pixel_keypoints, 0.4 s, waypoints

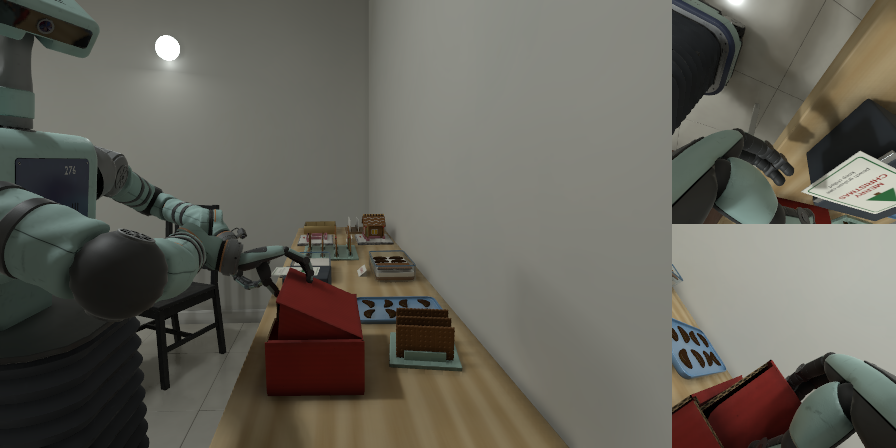R -72 114 758, 64 76 12, 75 -65 11, 44, tips 14 9 105, 17 66 105, 3 63 105. L -177 117 1005, 94 12 -33, 19 -96 20, 34, tips 13 -16 105, 18 -62 105, 4 -63 105. Base. Camera 347, -1 -99 -15

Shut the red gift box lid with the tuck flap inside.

R420517501451605501471579499t500503500i500497500m500498500 L387555542424551529423579543t500500500i500500500m500499500 B500500500
